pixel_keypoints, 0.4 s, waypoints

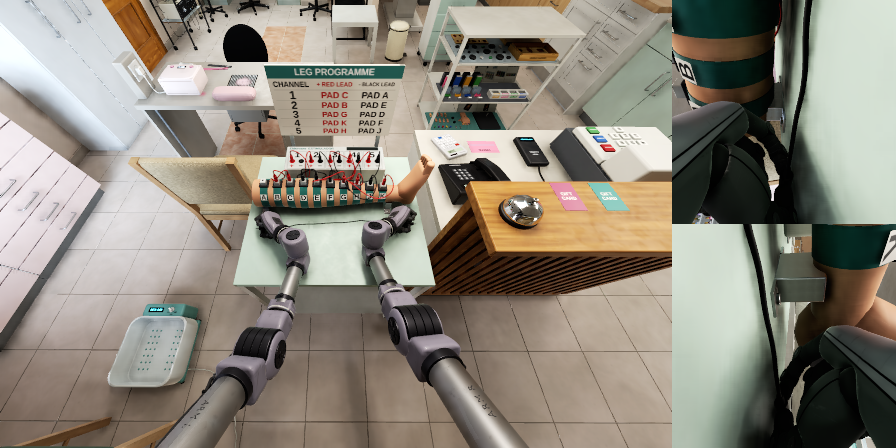R 287 -2 861, 80 31 51, 17 -94 30, 1, tips 15 34 107, 22 56 109, 5 44 70, -11 40 62, -27 38 57. L -286 16 852, -80 27 54, 11 95 -31, 0, tips 15 -35 107, 22 -56 109, 5 -43 71, -11 -40 63, -27 -37 56. Base. Head 0 60. Camera 1571, 0 -50 -87

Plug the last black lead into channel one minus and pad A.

R552481495573499498573496495t501504499i499496498m500500496r500501496l500500497 L445491496424508497424500497t501493498i499508496m500500495r500500496l500499497 E501500
